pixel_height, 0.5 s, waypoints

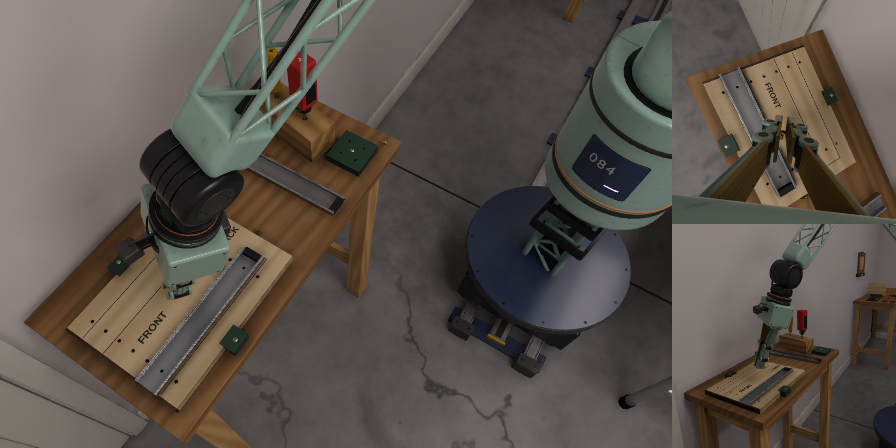R -263 803 345, -31 95 2, -40 -15 90, 8. Base. Camera 907, 0 87 50, 100 0 0

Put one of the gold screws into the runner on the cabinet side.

R152321116492563533498 B500500500
